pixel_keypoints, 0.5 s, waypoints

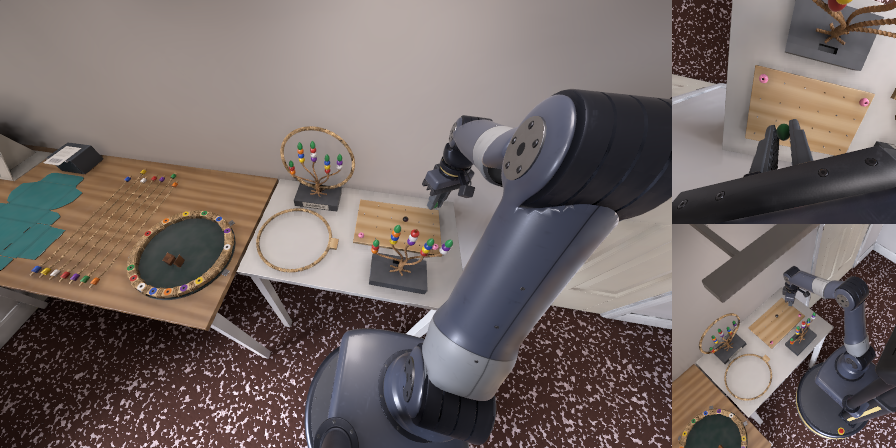R 286 -59 690, 0 59 81, -94 26 -20, 16. Base. Camera 714, 0 -59 -81

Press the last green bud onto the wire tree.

R610421301594472335588482324 B500500500
